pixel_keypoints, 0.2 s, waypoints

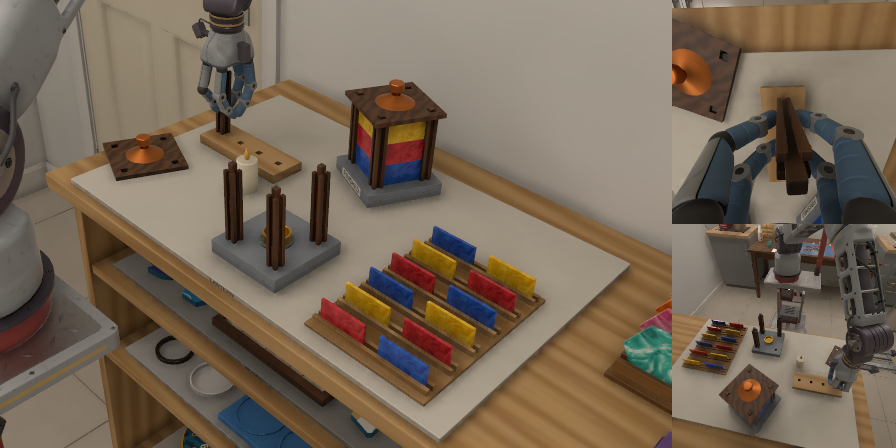R -195 -214 1477, -5 82 57, 68 -39 62, 14, tips 19 -12 146, 18 17 146, -18 5 146, -18 -6 146. Camera 1624, 5 -82 -57

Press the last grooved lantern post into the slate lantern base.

R391228498389323501397319496t500512494i500481493m500480489r500520489
